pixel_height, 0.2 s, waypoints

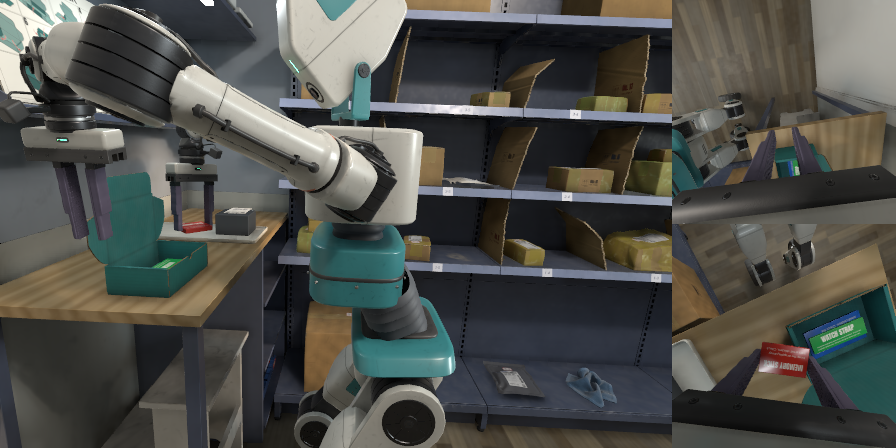R -382 233 985, 1 100 -7, -56 -5 -83, 83. L -400 158 594, 1 99 12, -100 0 4, 30. Base. Camera 339, 1 21 98, 100 -4 0

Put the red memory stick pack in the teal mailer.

R181227109503472503496 L092230181500500500500
